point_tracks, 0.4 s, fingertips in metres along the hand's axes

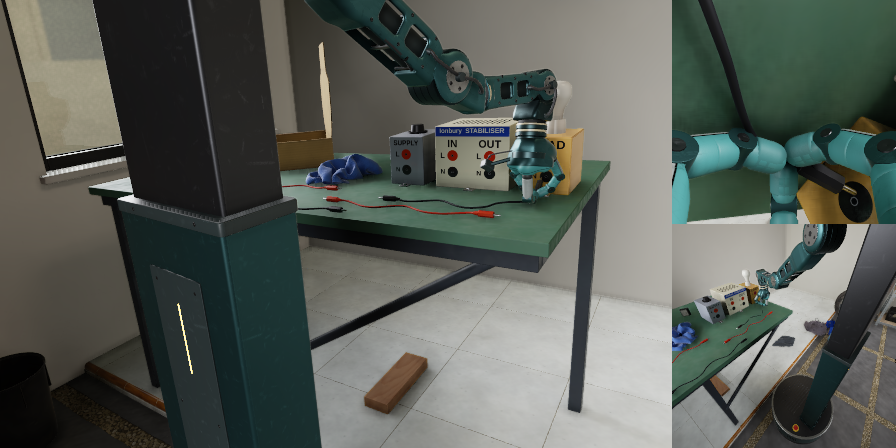R 445 -61 1079, 33 72 61, 47 -69 55, 2, tips 0 -8 134, 9 5 139, -9 5 139. Base. Camera 305, -8 -95 -30
0: (530.1, 152.0, 1.005)
1: (533.4, 198.8, 1.073)
2: (535.8, 192.3, 1.085)
3 thumb: (0.000, -0.008, 0.134)
4 index: (0.009, 0.005, 0.139)
5 middle: (-0.009, 0.005, 0.139)
base: (0.000, 0.000, 0.000)

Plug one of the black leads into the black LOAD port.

0: (533.8, 151.4, 1.006)
1: (537.2, 197.9, 1.074)
2: (539.4, 192.0, 1.085)
4 index: (-0.001, -0.001, 0.132)
5 middle: (0.001, 0.000, 0.132)
